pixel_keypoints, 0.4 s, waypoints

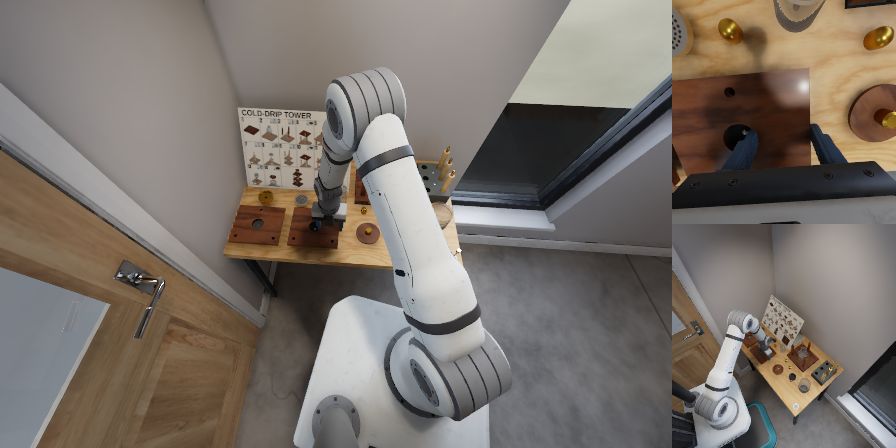R -22 10 927, 0 52 85, 100 7 -4, 66. Camera 844, 0 -52 -86

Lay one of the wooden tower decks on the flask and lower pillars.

R520416379506454393529456393
